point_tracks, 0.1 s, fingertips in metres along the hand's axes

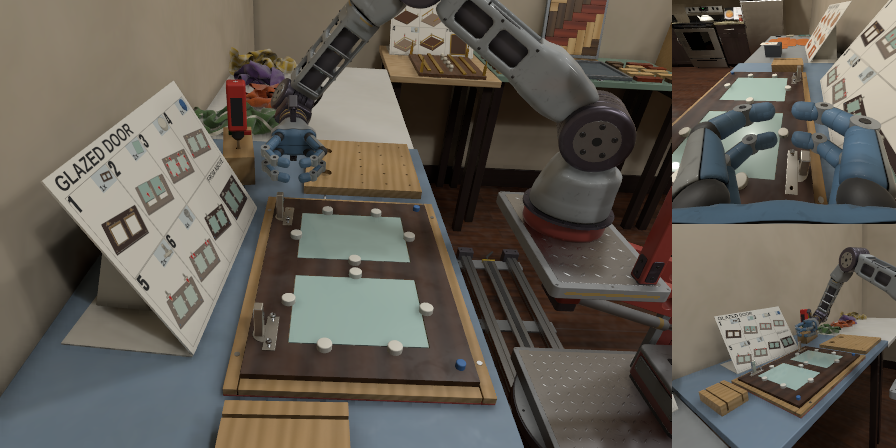R -79 -95 927, 7 72 -69, -99 0 -10, 16, tips 18 -16 131, 18 16 130, -18 16 131, -18 -16 131. Base. Camera 1356, 5 -85 -53
0: (292.5, 134.9, 1.010)
1: (302.8, 173.1, 0.929)
2: (283.9, 172.9, 0.926)
3 thumb: (0.018, -0.016, 0.131)
4 index: (0.018, 0.016, 0.130)
5 middle: (-0.018, 0.016, 0.131)
6 ring: (-0.018, -0.016, 0.131)
base: (0.000, 0.000, 0.000)

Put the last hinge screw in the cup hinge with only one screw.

0: (301.4, 128.2, 1.021)
1: (310.9, 173.0, 0.956)
2: (292.4, 172.7, 0.953)
4 index: (0.018, 0.015, 0.131)
5 middle: (-0.018, 0.016, 0.130)
